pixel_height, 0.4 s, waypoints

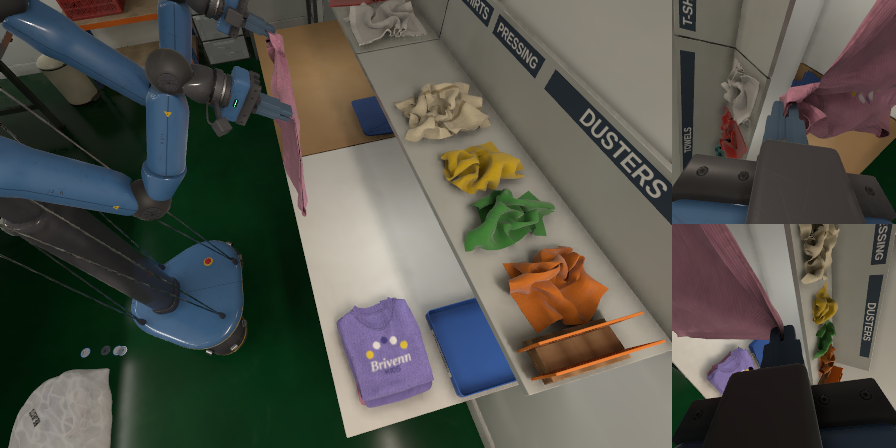R -123 467 559, 81 56 17, 55 -83 12, 3. L -187 456 858, 80 58 18, -52 80 -29, 4. Base. Camera 1002, -3 86 51, 100 3 0

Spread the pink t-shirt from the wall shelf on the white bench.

R283111535500500500497 L267030546500500500496 B500500500
